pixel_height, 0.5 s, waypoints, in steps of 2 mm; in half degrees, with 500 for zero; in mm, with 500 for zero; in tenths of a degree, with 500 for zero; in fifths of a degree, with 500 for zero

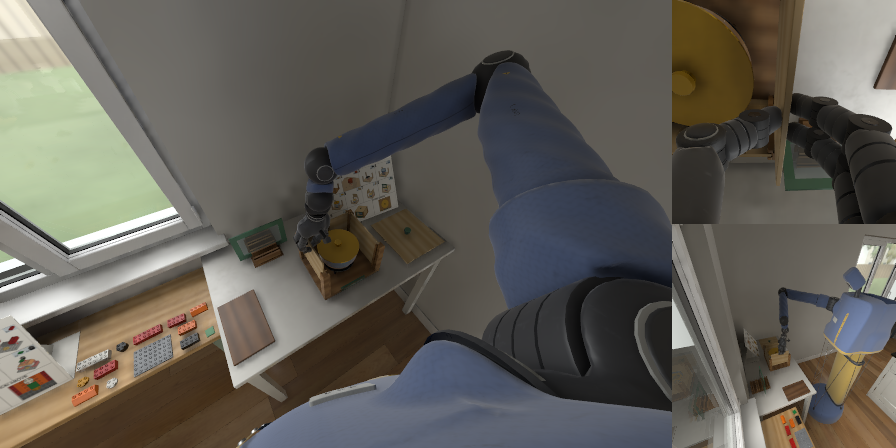R -96 676 521, -18 97 14, -84 -8 -53, 1, tips 0 -12 177, 15 11 178, -15 11 178. Base. Head -23 47. Camera 914, 0 74 68, 100 0 0

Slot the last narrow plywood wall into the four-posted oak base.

R311252091500500501499t500513494i500489495m500489496 B500500500 E501499
